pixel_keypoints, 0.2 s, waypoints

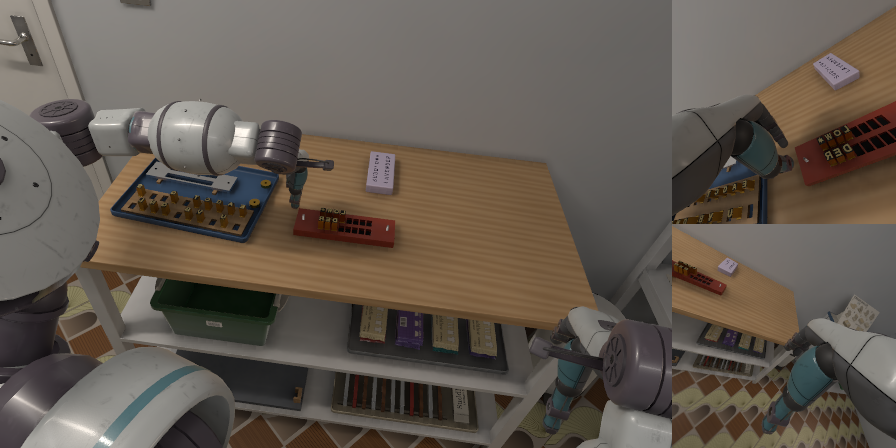R 318 216 662, -6 72 69, 43 -61 67, 119, tips 21 -13 152, 30 130 154, 6 130 155. L -97 -68 1133, -5 72 69, -4 69 -72, 7, tips 21 -39 154, 24 -78 155, 9 -54 93. Base. Camera 831, 6 -72 -69

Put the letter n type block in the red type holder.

R758653500715789500726669500t500500500 L435395500437459502438451497t500500500i500500500m500500500 B500500500
